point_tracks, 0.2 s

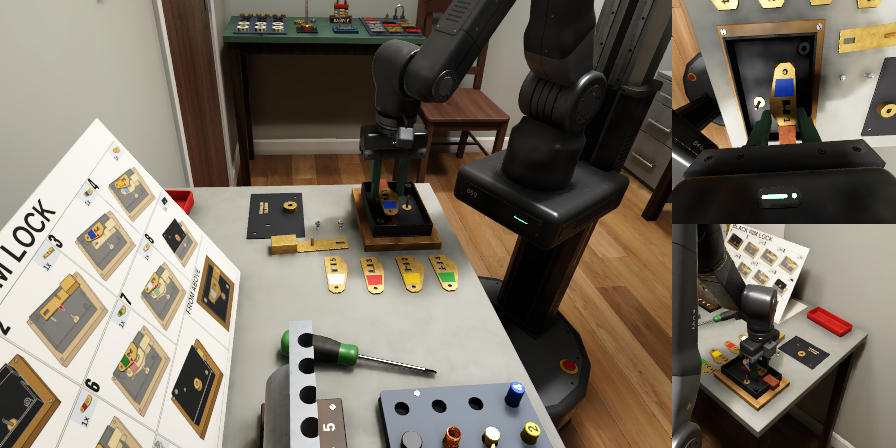R 97 -65 842, -4 82 58, -99 5 -13, 36. Base. Camera 489, 3 -81 -58
0: (393.6, 128.1, 0.772)
1: (401.1, 187.5, 0.845)
2: (371.8, 188.7, 0.838)
base: (0.000, 0.000, 0.000)

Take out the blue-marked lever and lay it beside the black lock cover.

0: (393.4, 116.2, 0.760)
1: (398.8, 177.6, 0.833)
2: (373.7, 178.5, 0.827)
